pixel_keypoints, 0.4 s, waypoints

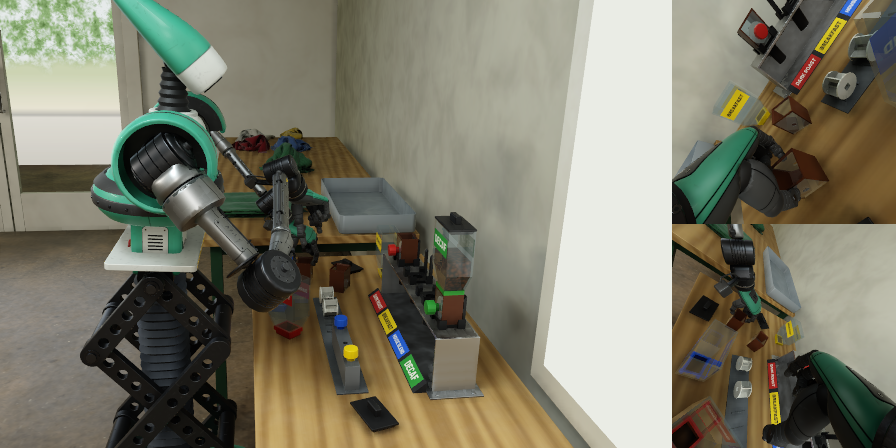R -62 27 1548, 18 95 27, 41 -32 85, 50, tips 15 2 124, 15 91 125, 6 44 74, -10 40 66, -21 39 59. L -96 116 1894, 0 88 48, -99 -5 9, 27, tips 15 -17 124, 15 -73 125, 7 -45 63, -10 -43 56, -22 -42 51. Base. Camera 1484, 2 -95 -30

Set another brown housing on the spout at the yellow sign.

R461468469449540485465528478t500501500i500500500m500500500r500500500l500500500 L467504500463554499474555500t500488498i501510498m500501500r500501501l500500500
